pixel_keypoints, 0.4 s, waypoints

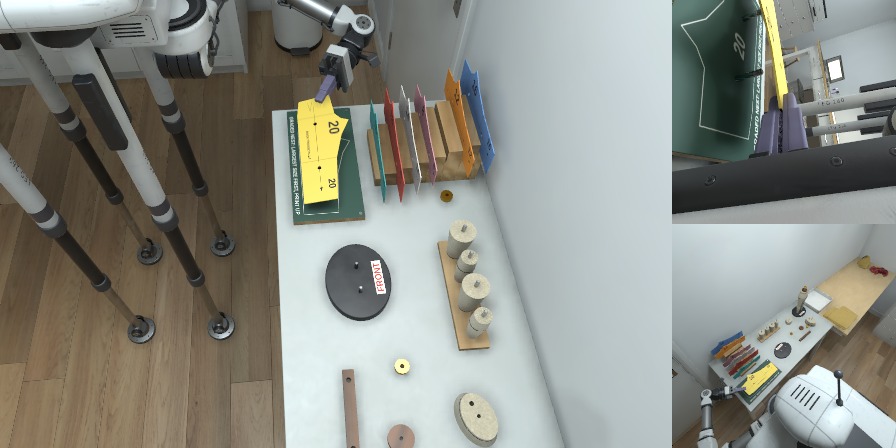R -36 -297 1265, -44 84 -32, -16 -42 -89, 1. Base. Camera 1010, 1 -52 -85

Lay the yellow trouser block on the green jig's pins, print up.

R506258502484317499483312504
